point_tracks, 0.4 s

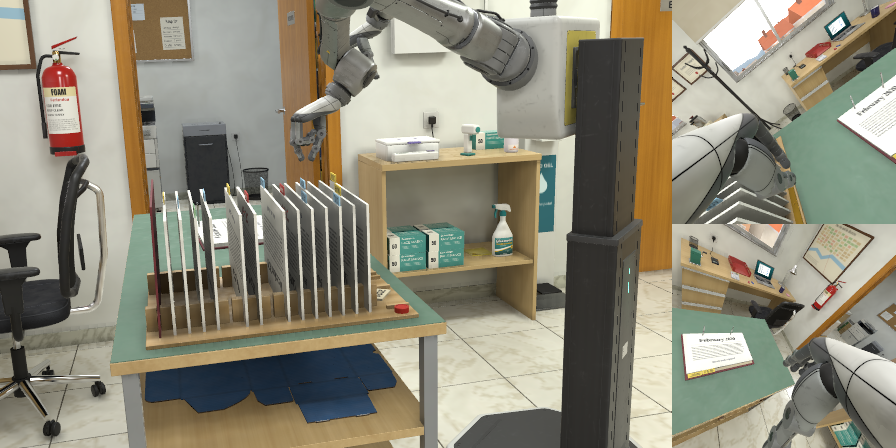R 55 -413 1994, 4 97 22, -81 -10 57, 104, tips 9 -10 133, 25 112 135, 7 113 135, -11 113 131. L -71 -165 1715, -6 98 20, 96 0 26, 0, tips 17 -39 134, 17 -62 136, 7 -47 80, -11 -43 71. Base. Camera 1333, -3 -97 -23
0: (353.5, 29.6, 1.967)
1: (373.7, 73.9, 1.959)
2: (336.8, 74.6, 2.030)
3: (0.009, -0.010, 0.133)
4: (0.025, 0.112, 0.135)
5: (0.007, 0.113, 0.135)
6: (-0.011, 0.113, 0.131)
10: (308.0, 103.3, 1.691)
11: (309.5, 154.2, 1.718)
12: (301.4, 153.9, 1.713)
13: (0.017, -0.039, 0.134)
14: (0.017, -0.062, 0.136)
15: (0.007, -0.047, 0.080)
16: (-0.011, -0.043, 0.071)
base: (0.000, 0.000, 0.000)

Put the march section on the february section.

0: (353.5, 29.4, 1.967)
1: (373.7, 73.7, 1.959)
2: (336.8, 74.5, 2.030)
10: (311.4, 96.2, 1.588)
11: (318.2, 150.0, 1.616)
12: (309.5, 150.6, 1.612)
14: (0.018, -0.062, 0.135)
15: (0.006, -0.047, 0.081)
16: (-0.011, -0.044, 0.071)
